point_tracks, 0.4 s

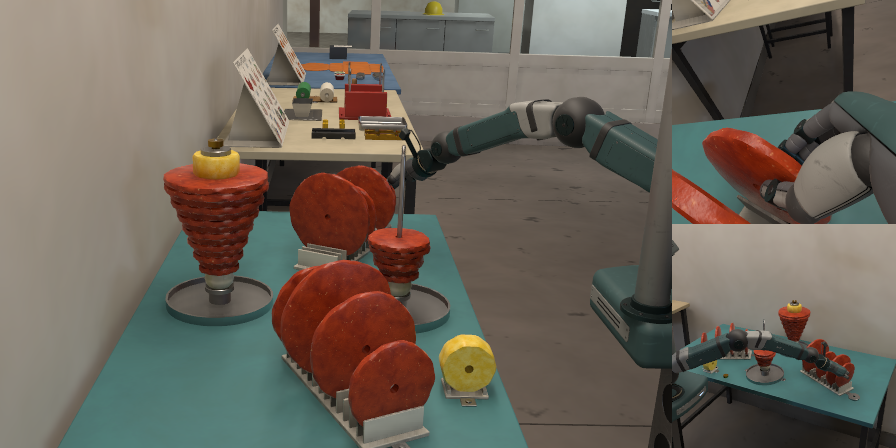R 107 -84 1977, -79 57 23, 21 -11 97, 8, tips 16 37 122, 20 61 124, 4 61 124. Base. Camera 665, 2 -95 -31
0: (417.2, 161.4, 1.949)
1: (377.1, 189.8, 1.963)
2: (378.9, 189.1, 1.991)
3: (0.016, 0.037, 0.122)
4: (0.020, 0.061, 0.124)
5: (0.004, 0.061, 0.124)
base: (0.000, 0.000, 0.000)

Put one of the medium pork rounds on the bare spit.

0: (418.6, 128.8, 1.923)
1: (378.2, 157.8, 1.941)
2: (379.4, 157.6, 1.960)
3: (0.018, 0.062, 0.111)
4: (0.020, 0.042, 0.117)
5: (0.005, 0.053, 0.121)
